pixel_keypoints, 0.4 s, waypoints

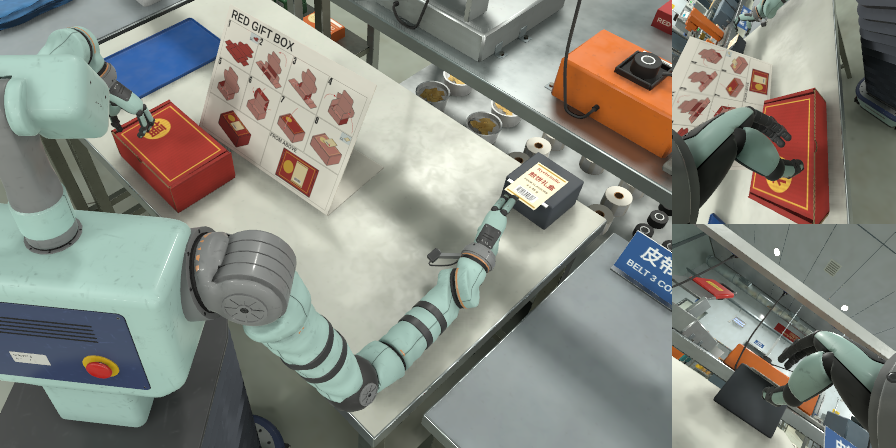R 331 -26 1280, 49 -36 80, 31 -79 -54, 40, tips 13 13 104, 18 65 105, 3 66 105. L -427 -195 1334, -20 57 80, -98 -18 -11, 30, tips 13 -18 104, 18 -61 106, 4 -61 105. Base. Camera 1870, -1 -62 -78

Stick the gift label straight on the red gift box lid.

R654503510666487507678456510t500500500i500500500m500500500 L291294500284356500305362500t500500500i500500500m500500500 B500500500
